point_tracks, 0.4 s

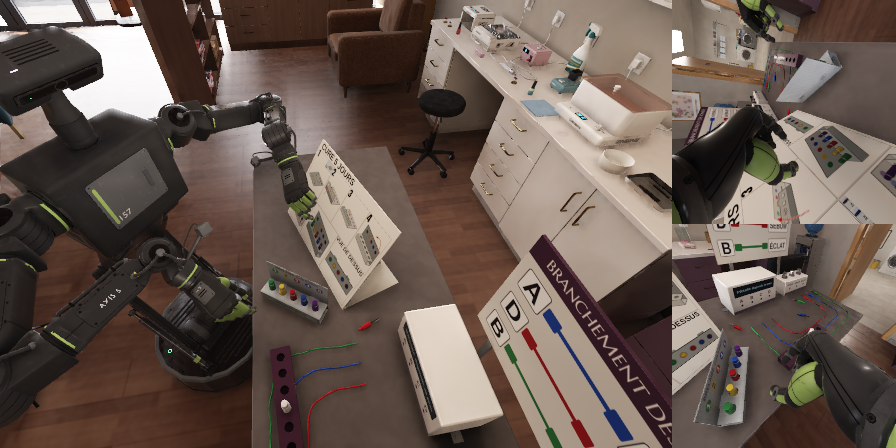R -210 180 747, 39 33 86, 62 60 -51, 25, tips 15 20 125, 15 74 125, 7 44 74, -10 40 66, -22 39 59. L -71 -43 906, 57 57 60, 9 -76 64, 24, tips 15 -20 124, 15 -74 126, 7 -43 74, -10 -40 66, -21 -39 59. Base. Camera 842, 0 -65 -76
0: (209.1, 291.9, 0.644)
1: (241.8, 292.7, 0.758)
2: (250.7, 306.3, 0.735)
3: (0.015, 0.020, 0.125)
4: (0.015, 0.074, 0.125)
5: (0.007, 0.044, 0.074)
6: (-0.010, 0.040, 0.066)
7: (-0.022, 0.039, 0.059)
10: (282.3, 181.1, 0.834)
11: (311.2, 202.6, 0.920)
12: (309.1, 213.8, 0.892)
13: (0.015, -0.020, 0.124)
14: (0.015, -0.074, 0.126)
15: (0.007, -0.043, 0.074)
16: (-0.010, -0.040, 0.066)
17: (-0.021, -0.039, 0.059)
base: (0.000, 0.000, 0.000)

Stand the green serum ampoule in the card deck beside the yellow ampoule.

done
